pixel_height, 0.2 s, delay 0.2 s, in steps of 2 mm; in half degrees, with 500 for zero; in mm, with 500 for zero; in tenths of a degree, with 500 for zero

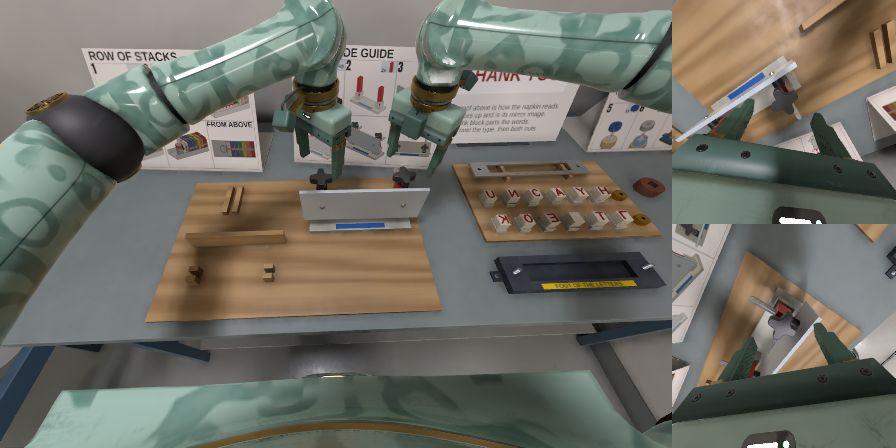R 150 337 387, -1 100 -1, 73 0 -68, 80. L -32 334 382, -1 100 0, -73 -1 68, 80. Base. Camera 1385, 0 82 57, 100 0 0

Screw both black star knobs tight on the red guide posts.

R434151546500500500500 L303152547500500500500 B500500500
